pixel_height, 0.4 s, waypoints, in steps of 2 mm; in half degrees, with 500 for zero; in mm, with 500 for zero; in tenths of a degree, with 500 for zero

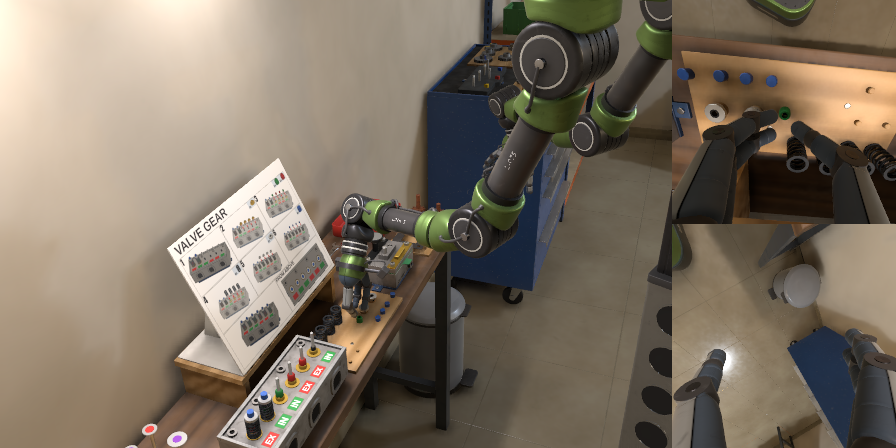R 439 908 1801, -12 96 26, -67 -27 69, 126, tips 0 -75 146, 12 74 147, -12 74 147. L -26 977 1301, 1 100 2, -43 2 -90, 14, tips 0 16 145, 12 -15 147, -12 -15 147. Base. Camera 1867, -4 50 87, 100 8 0

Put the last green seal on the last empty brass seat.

R508175480 L357315433500500500501t500500500i500500500m500500500
